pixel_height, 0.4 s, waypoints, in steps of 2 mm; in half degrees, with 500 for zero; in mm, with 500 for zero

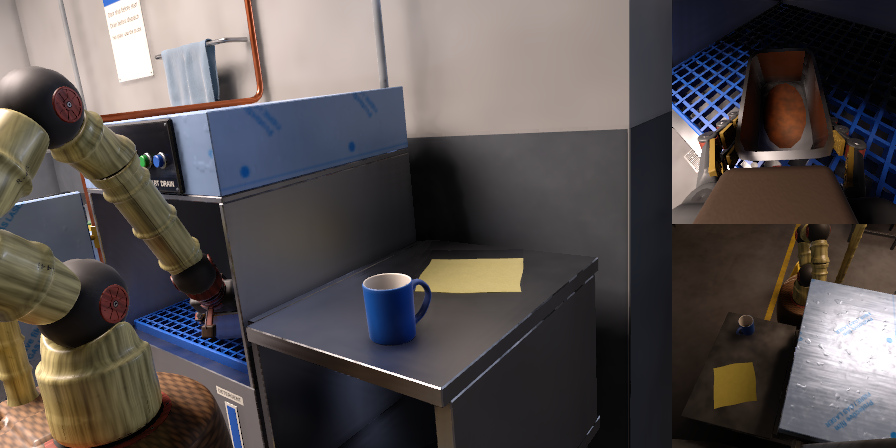R -292 484 1212, 5 66 75, 100 1 -8, 102. Camera 1298, -3 23 97, 99 12 0

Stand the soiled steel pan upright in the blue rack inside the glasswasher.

R235318407500500500530
